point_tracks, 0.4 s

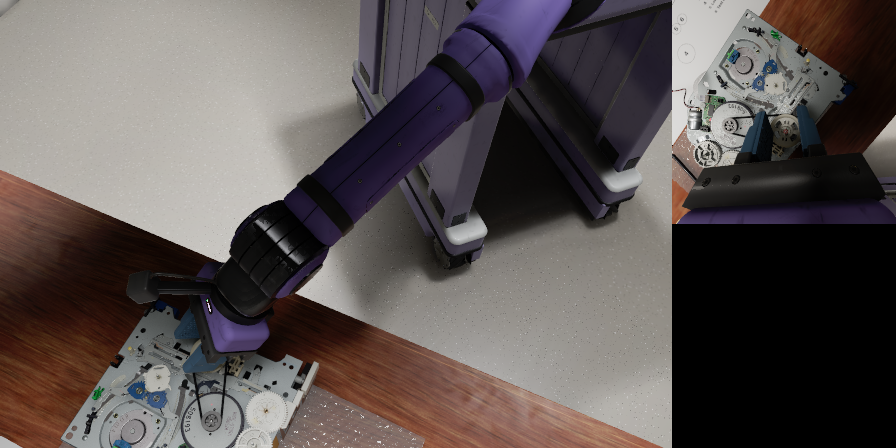R -159 140 714, -55 61 57, -35 -79 51, 32. Camera 780, 0 -55 -84
0: (245.6, 287.4, 0.646)
1: (202.5, 365.8, 0.701)
2: (191.5, 325.4, 0.727)

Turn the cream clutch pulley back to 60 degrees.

0: (246.9, 290.0, 0.649)
1: (202.7, 364.4, 0.706)
2: (193.9, 331.9, 0.727)
